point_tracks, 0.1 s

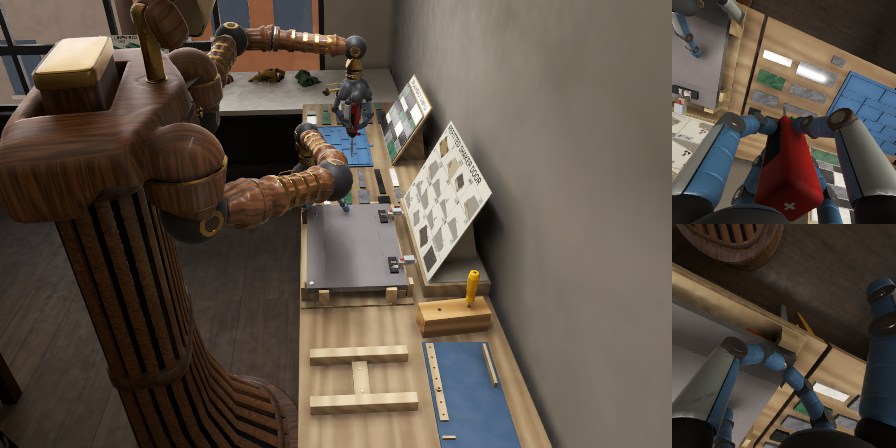R -96 -65 1888, 1 82 57, 25 -56 79, 6, tips 0 -13 162, 136 0 165, -1 12 162, -137 0 164. L 64 -372 1950, 0 81 58, -93 -22 31, 35, tips 0 30 176, 26 -1 176, -1 -25 176, -29 1 176. Base. Camera 1097, -1 -82 -57
0: (307.4, 176.3, 1.819)
1: (307.6, 207.0, 1.878)
2: (309.6, 203.3, 1.898)
3: (0.000, -0.013, 0.162)
4: (0.136, 0.000, 0.165)
5: (-0.001, 0.012, 0.162)
6: (-0.137, 0.000, 0.164)
10: (352.9, 92.7, 1.880)
11: (345.4, 122.3, 1.958)
12: (359.2, 124.6, 1.942)
13: (0.000, 0.030, 0.176)
14: (0.026, -0.001, 0.176)
15: (-0.001, -0.025, 0.176)
16: (-0.029, 0.001, 0.176)
base: (0.000, 0.000, 0.000)

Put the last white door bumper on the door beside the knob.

0: (307.9, 178.3, 1.822)
1: (308.2, 208.6, 1.882)
2: (309.8, 205.7, 1.898)
3: (0.000, -0.010, 0.161)
5: (0.000, 0.009, 0.162)
6: (-0.137, 0.000, 0.165)
10: (353.0, 92.4, 1.880)
11: (347.3, 122.4, 1.956)
12: (357.4, 124.1, 1.943)
13: (-0.001, 0.008, 0.164)
14: (-0.007, -0.001, 0.154)
15: (-0.002, 0.005, 0.157)
16: (0.005, 0.000, 0.154)
